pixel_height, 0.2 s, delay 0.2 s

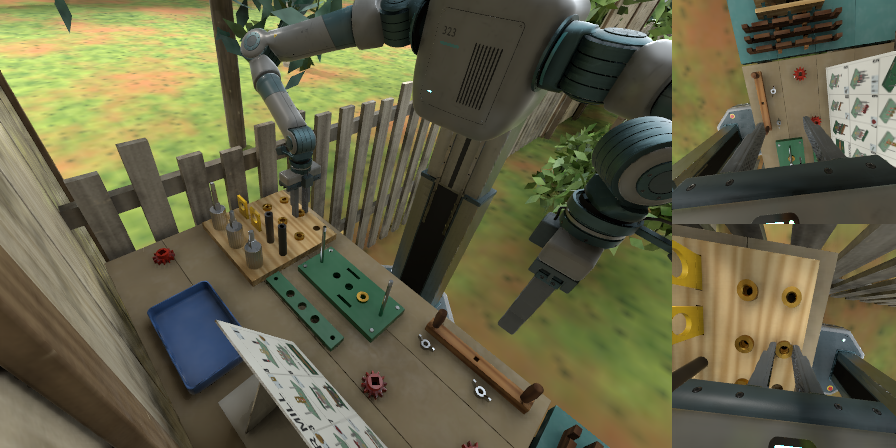R -64 669 819, 0 100 0, 74 0 68, 30. L 320 388 274, 0 100 0, -74 0 -68, 70. Base. Camera 683, 6 66 75, 100 -9 0

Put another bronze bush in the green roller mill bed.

R300206034500500501490 L520307295 B500500500
